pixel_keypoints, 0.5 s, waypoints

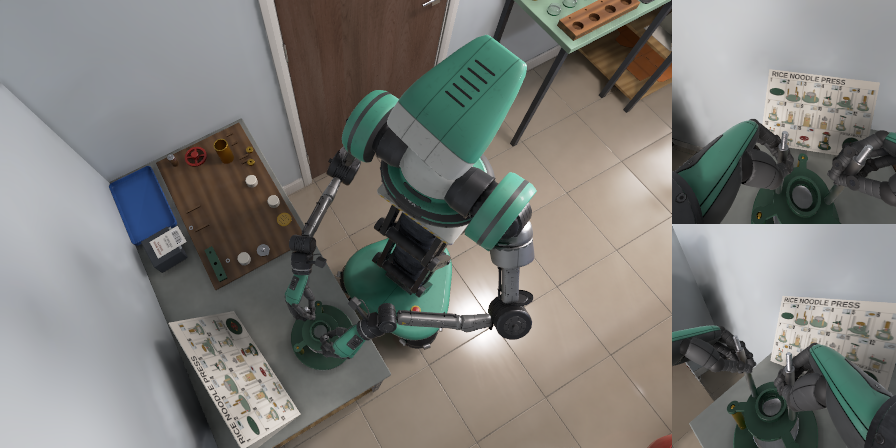R -73 276 1402, 46 76 47, -68 63 -36, 0, tips 15 48 121, 22 52 124, 4 58 125, -13 57 120, -28 54 109. L -31 340 1371, -57 5 82, 48 -79 38, 0, tips 16 -42 123, 21 -51 124, 6 -60 124, -13 -51 120, -27 -53 109. Base. Camera 1609, -5 -39 -92

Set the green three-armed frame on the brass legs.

R456592505478630505473636505t509541469i497477487m500488493r502489495l500500500 L514679504491663505487676502t500456469i497527484m500514493r502506498l499500500 B500500500
